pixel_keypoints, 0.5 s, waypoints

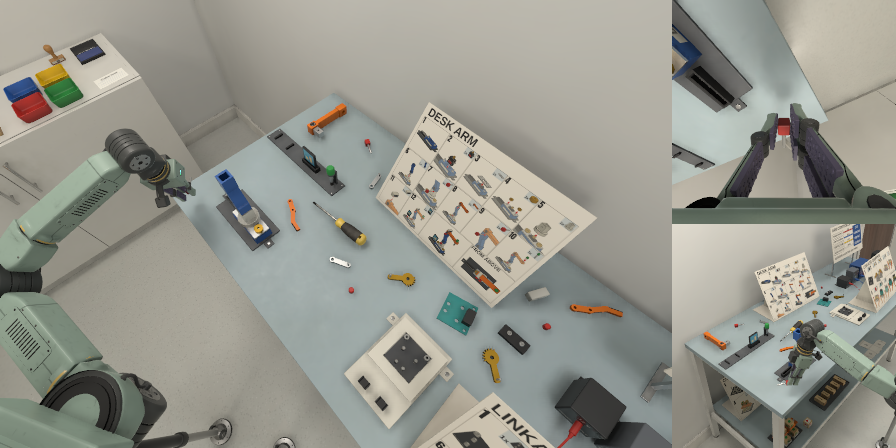R -419 -91 899, 1 24 97, -99 15 -2, 15. Base. Camera 795, -5 -50 -86

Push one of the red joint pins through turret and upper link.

R331473419366498422359493430 B501500500
